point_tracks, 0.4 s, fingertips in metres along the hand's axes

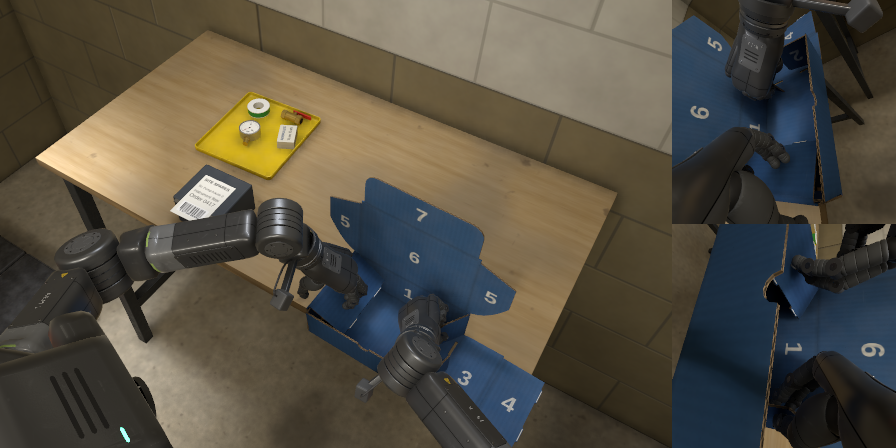R 179 189 1102, 62 30 73, -33 -74 58, 0, tips 12 38 124, 25 49 124, 5 50 124, -10 43 56, -22 42 51. L -17 127 1102, -18 46 87, -98 -17 -12, 61, tips 15 -9 125, 23 -84 126, 6 -86 125, -10 -40 66, -21 -39 60. Base. Camera 1870, 0 -64 -77
0: (400.2, 318.4, 1.014)
1: (439.8, 336.1, 1.096)
2: (434.9, 326.5, 1.108)
3 thumb: (0.012, 0.038, 0.124)
4 index: (0.025, 0.049, 0.124)
5 middle: (0.005, 0.050, 0.124)
6 ring: (-0.010, 0.043, 0.056)
7 little: (-0.022, 0.042, 0.051)
10: (338.0, 268.3, 0.998)
11: (302.5, 292.1, 1.097)
12: (348.0, 299.2, 1.107)
13 thumb: (0.015, -0.009, 0.125)
14 index: (0.023, -0.084, 0.126)
15 middle: (0.006, -0.086, 0.125)
16 ring: (-0.010, -0.040, 0.066)
17 little: (-0.021, -0.039, 0.060)
base: (0.000, 0.000, 0.000)

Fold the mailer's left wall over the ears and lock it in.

0: (399.4, 323.9, 1.029)
1: (438.9, 342.8, 1.108)
2: (434.2, 333.3, 1.120)
3 thumb: (0.020, 0.073, 0.106)
4 index: (0.019, 0.035, 0.118)
5 middle: (0.005, 0.037, 0.116)
6 ring: (-0.010, 0.044, 0.055)
7 little: (-0.021, 0.041, 0.051)
10: (324.6, 274.6, 1.008)
11: (302.0, 288.0, 1.123)
12: (344.4, 302.9, 1.115)
13 thumb: (0.015, -0.010, 0.125)
14 index: (0.023, -0.085, 0.126)
15 middle: (0.007, -0.083, 0.126)
